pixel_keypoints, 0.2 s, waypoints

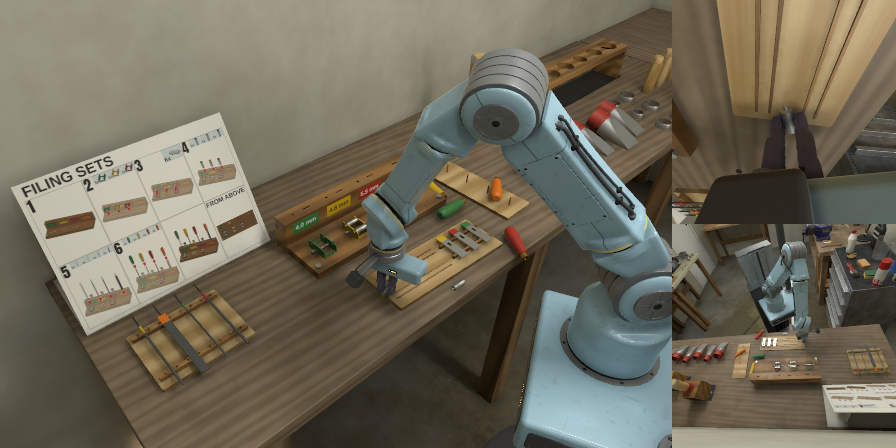R 97 124 1101, 1 77 63, 86 31 -39, 11. Camera 819, -1 -77 -63

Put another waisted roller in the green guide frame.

R549516495541581494551586498
